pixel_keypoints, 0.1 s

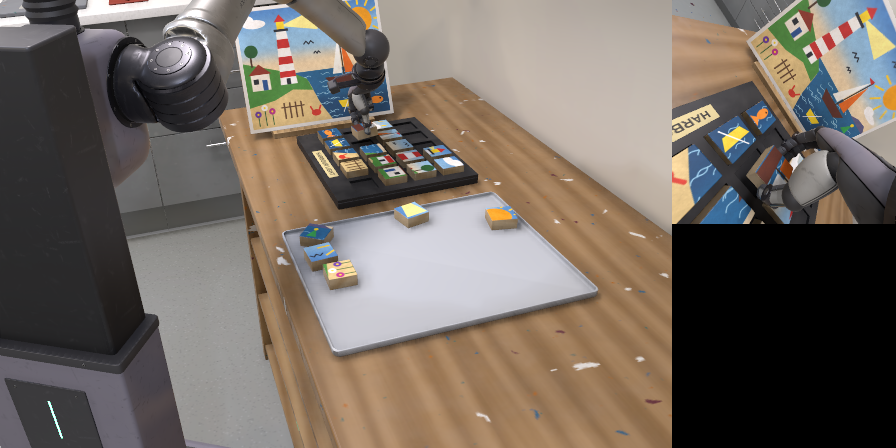R 57 -206 1429, 18 88 45, -27 -39 88, 39, tips 13 12 104, 20 64 105, 5 64 105, -8 36 47. Base. Camera 610, -5 -86 -51

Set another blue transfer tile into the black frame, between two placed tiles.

R516283506530369511523360502t501518497i499492499m499492498r500500500
